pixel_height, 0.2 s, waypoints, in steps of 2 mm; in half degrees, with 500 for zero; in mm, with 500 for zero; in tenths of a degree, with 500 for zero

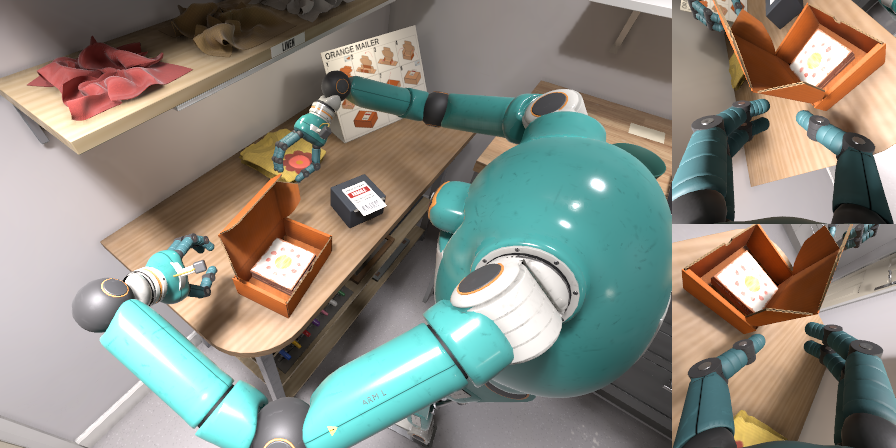R -104 587 677, -47 62 -62, -73 -67 -12, 43, tips 0 -30 145, 12 31 146, -12 30 147. L -244 586 408, 26 61 74, 30 68 -67, 28, tips 0 22 143, 12 -23 145, -12 -24 145. Base. Camera 1582, 1 76 65, 100 -2 0

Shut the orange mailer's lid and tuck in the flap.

R283170496488495481501t500498500i500501500m500500500 L202256497490505480515t500509502i500493502m500494502 B500500500
